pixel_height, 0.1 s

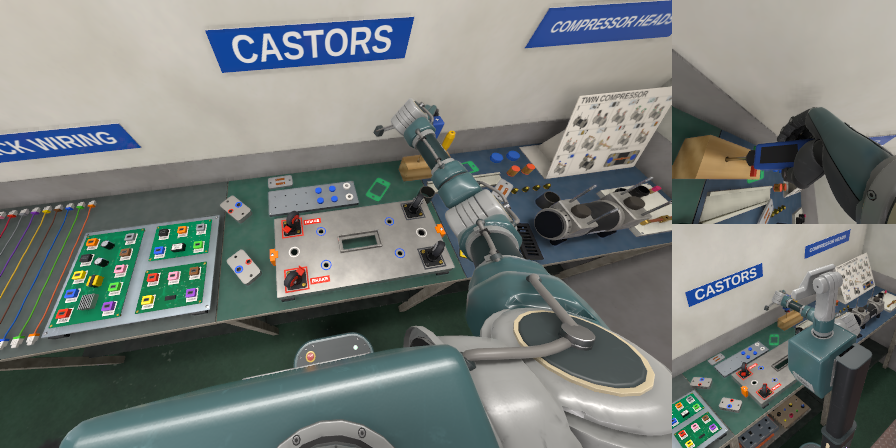R 311 519 657, 59 80 9, 13 -21 97, 32, tips -5 20 121, 22 64 124, 5 71 125, -12 78 122, -27 85 109. Base. Head -10 60. Camera 717, 0 87 49, 100 -1 0

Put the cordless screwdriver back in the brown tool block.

R422137178500500500485t510542485i498485494m499487496r500495499l500495501 B500500500 E501500
